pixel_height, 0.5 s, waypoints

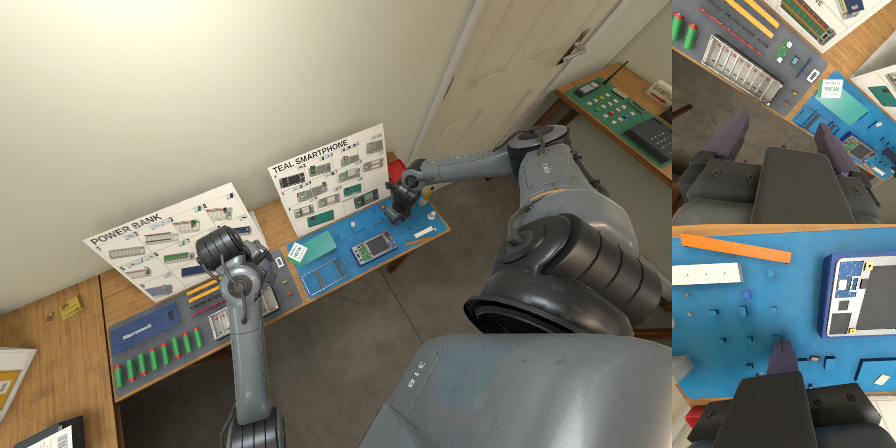R 227 889 411, 0 100 0, -82 0 -57, 0. L -219 660 151, 0 100 0, 62 0 79, 94. Base. Head -52 66. Camera 902, 0 91 41, 100 0 0

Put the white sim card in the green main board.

R391221040499502502500 L253272241 B500500500
